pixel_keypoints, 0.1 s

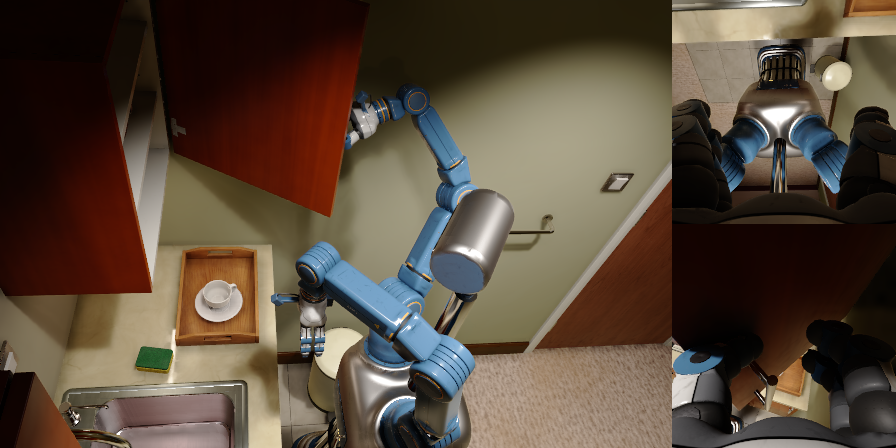R -11 -230 1342, -93 37 -4, -34 -78 52, 34, tips 0 -29 116, 15 28 117, -16 28 117. L -62 224 1250, -13 66 74, -14 -75 65, 115, tips 0 72 116, 15 -71 117, -15 -71 117. Camera 1532, 13 -66 -74

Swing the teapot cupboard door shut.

R529344479488385477480359480t500500500i500501500m500500501 L477599500
